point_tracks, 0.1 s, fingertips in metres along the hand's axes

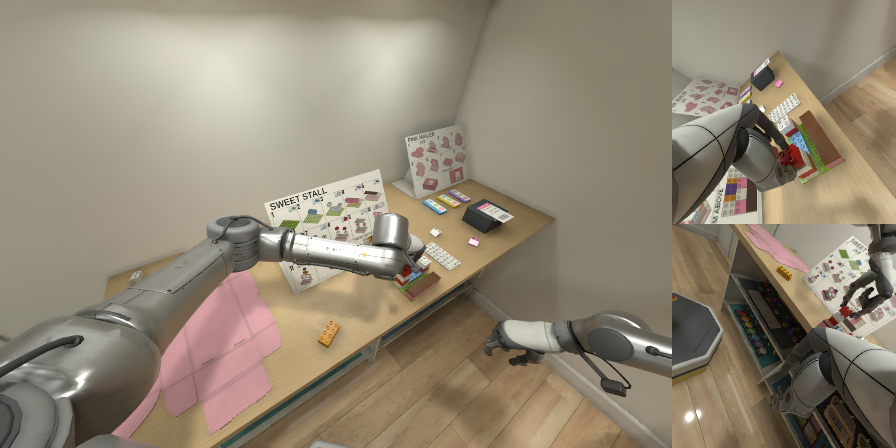R 421 337 582, 1 77 64, -89 -28 36, 22, tips 14 24 134, 17 77 136, 7 47 80, -11 43 71. L 211 131 697, -4 71 70, -81 39 -44, 13, tips 15 -30 134, 19 -71 135, 7 -48 68, -11 -46 60. Base. Head 9 40. Camera 642, 0 -77 -64
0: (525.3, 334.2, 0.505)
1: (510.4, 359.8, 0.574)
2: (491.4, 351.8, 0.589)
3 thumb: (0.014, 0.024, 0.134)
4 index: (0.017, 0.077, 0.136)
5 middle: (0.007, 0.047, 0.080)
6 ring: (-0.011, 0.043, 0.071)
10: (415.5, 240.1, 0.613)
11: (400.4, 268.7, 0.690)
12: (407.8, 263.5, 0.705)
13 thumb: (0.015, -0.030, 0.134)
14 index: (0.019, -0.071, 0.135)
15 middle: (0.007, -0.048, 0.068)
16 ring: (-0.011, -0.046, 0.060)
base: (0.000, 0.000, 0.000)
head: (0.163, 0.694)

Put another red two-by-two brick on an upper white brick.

0: (525.2, 334.2, 0.505)
1: (510.4, 359.9, 0.575)
2: (491.5, 351.8, 0.590)
4 index: (0.016, 0.078, 0.136)
6 ring: (-0.011, 0.043, 0.072)
10: (415.4, 240.9, 0.615)
11: (401.8, 268.3, 0.695)
12: (406.2, 265.2, 0.704)
13 thumb: (0.027, -0.059, 0.124)
14 index: (0.021, -0.043, 0.125)
16 ring: (-0.011, -0.045, 0.061)
